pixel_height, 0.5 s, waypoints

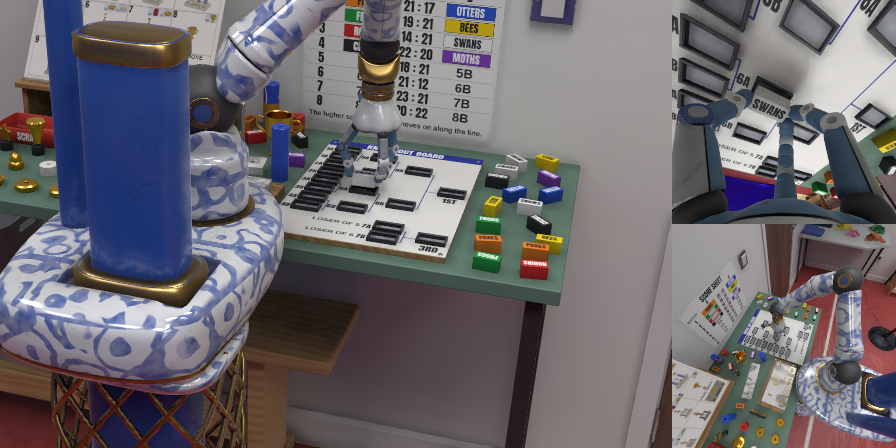R 103 710 1734, 3 100 -1, 96 -3 -28, 32, tips 0 -46 147, 9 9 146, -9 9 147. Base. Camera 764, 2 43 90, 100 -4 0

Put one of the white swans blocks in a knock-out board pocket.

R373176045502500499485t500512498i497495498m503494498 B500500500
